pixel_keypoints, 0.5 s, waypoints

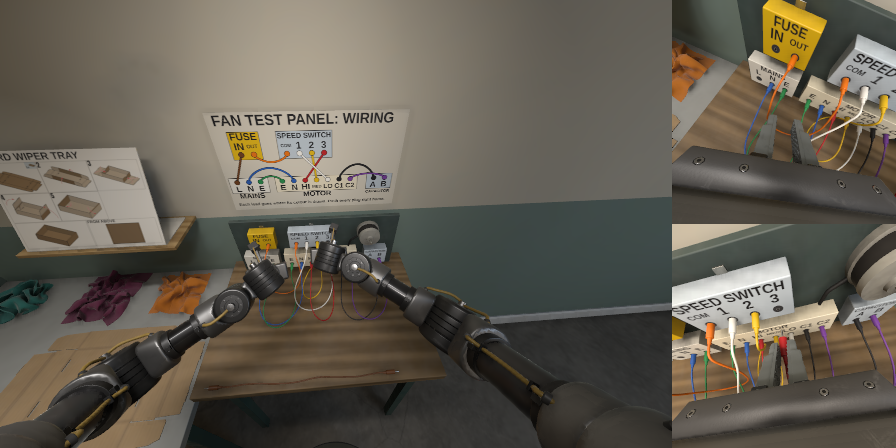R -27 106 795, -4 9 100, 100 -5 5, 11. L -215 153 734, -21 11 97, 95 -19 23, 21. Base. Head 0 40. Camera 1642, 0 -77 -64

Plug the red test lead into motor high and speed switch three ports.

R492537539488535534494536533 L424575495433568495421573493 B500500500
